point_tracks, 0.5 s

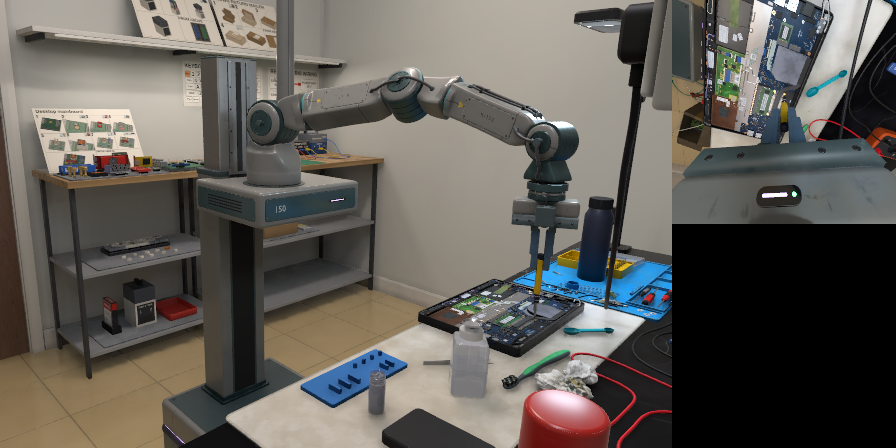R 381 72 957, -1 98 21, 93 8 -35, 10. Base. Camera 409, 2 -97 -23
0: (545.1, 198.4, 0.932)
1: (530.3, 261.0, 0.963)
2: (547.8, 262.8, 0.952)
base: (0.000, 0.000, 0.000)

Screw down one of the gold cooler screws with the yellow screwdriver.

0: (547.6, 200.4, 0.929)
1: (538.6, 262.4, 0.965)
2: (544.1, 265.5, 0.946)
